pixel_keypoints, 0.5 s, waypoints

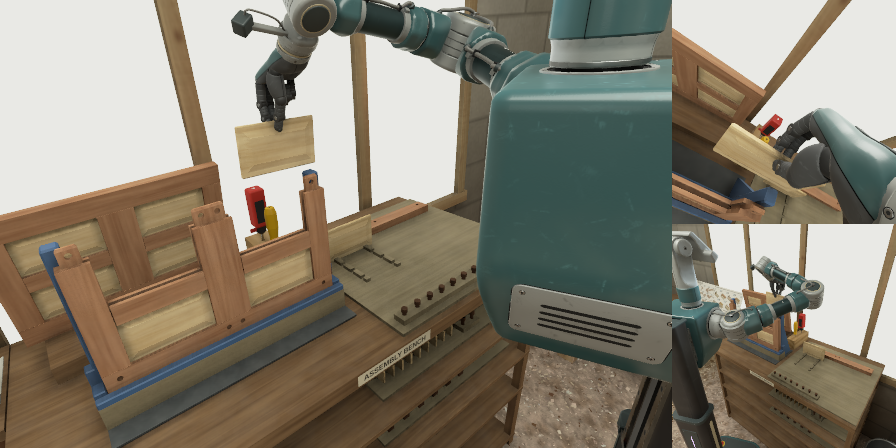R -114 -190 734, 0 88 47, -60 -38 71, 3, tips 15 38 124, 24 56 125, 6 56 125, -10 42 56, -22 42 51. Base. Camera 567, -8 -90 -43

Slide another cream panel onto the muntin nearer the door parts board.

R412246397421360405417358401t502520492i498490496m500491496r500499501l500500500 B500500500
